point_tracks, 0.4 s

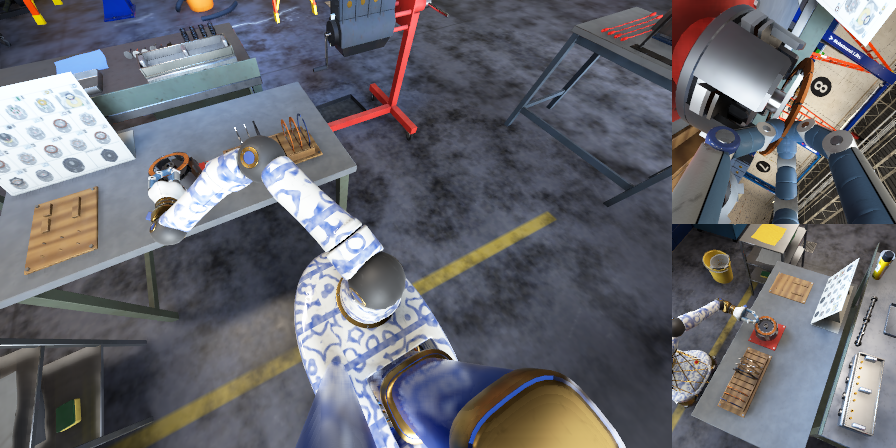R -532 -158 713, -43 -70 57, -8 -60 -79, 0, tips 0 -7 145, 4 5 145, -3 5 144. Base. Camera 688, 0 -47 -88
0: (167.8, 197.1, 0.644)
1: (169.7, 175.6, 0.721)
2: (165.5, 170.7, 0.705)
3: (0.000, -0.007, 0.145)
4: (0.004, 0.005, 0.145)
5: (-0.003, 0.005, 0.144)
base: (0.000, 0.000, 0.000)

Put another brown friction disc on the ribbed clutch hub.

0: (172.6, 201.7, 0.663)
1: (179.0, 186.2, 0.760)
2: (164.3, 169.1, 0.702)
3: (0.000, 0.027, 0.116)
4: (-0.034, -0.019, 0.099)
5: (0.032, -0.018, 0.101)
